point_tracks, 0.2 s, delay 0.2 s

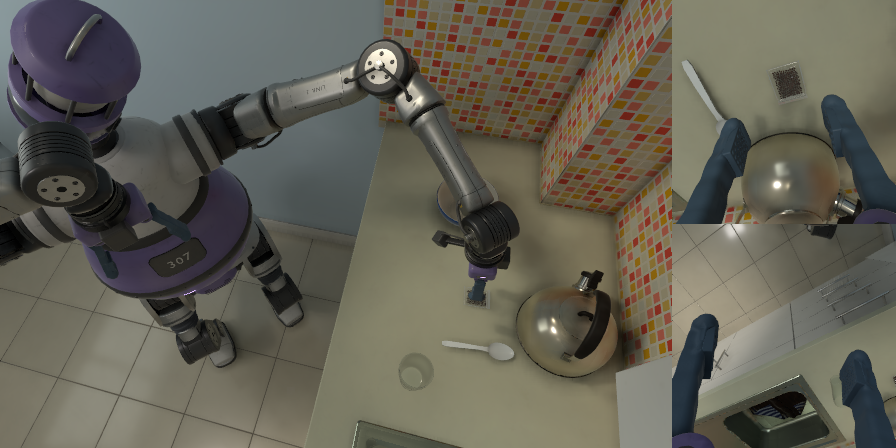R -284 38 629, 6 48 87, 86 -47 21, 100. L 294 110 864, 19 50 84, 22 -86 46, 61. Camera 952, -6 -48 -87
0: (102.6, 206.9, 0.524)
1: (107.3, 268.0, 0.617)
2: (183.1, 229.2, 0.642)
10: (483.3, 250.5, 0.763)
11: (478.3, 258.8, 0.883)
12: (475.9, 294.9, 0.845)

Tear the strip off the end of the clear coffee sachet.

0: (102.8, 207.2, 0.524)
1: (107.4, 268.1, 0.617)
2: (183.2, 229.4, 0.642)
10: (483.4, 252.1, 0.767)
11: (478.3, 260.0, 0.887)
12: (476.0, 296.0, 0.850)
